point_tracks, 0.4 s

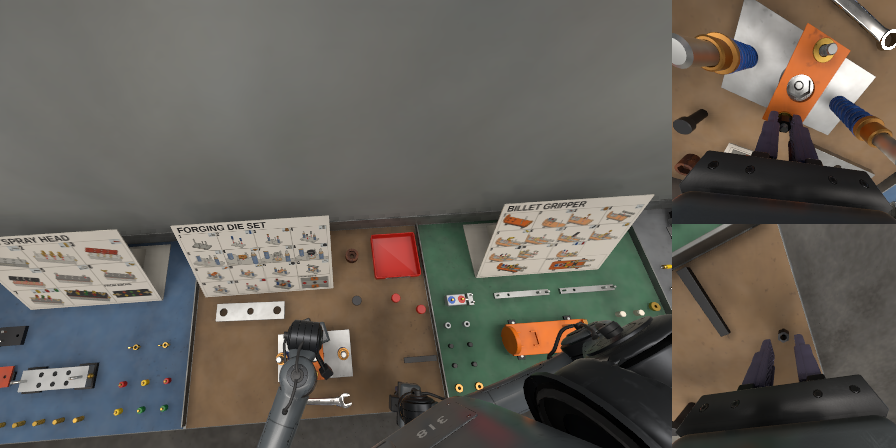R 180 484 823, 0 36 93, -11 93 -36, 30. L -68 325 842, 0 36 93, -94 32 -13, 18. Base. Head -29 69. Camera 995, 0 -36 -93
0: (409.7, 406.0, 0.711)
1: (399.8, 386.6, 0.832)
2: (399.3, 407.2, 0.814)
10: (307.8, 336.7, 0.731)
11: (304.9, 339.4, 0.840)
12: (317.7, 334.4, 0.845)
base: (0.000, 0.000, 0.000)
head: (-0.500, 1.198)

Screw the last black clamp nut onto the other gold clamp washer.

0: (409.8, 406.0, 0.711)
1: (400.0, 386.6, 0.832)
2: (399.5, 407.2, 0.814)
10: (307.7, 336.8, 0.731)
11: (308.5, 334.8, 0.844)
12: (314.2, 339.0, 0.840)
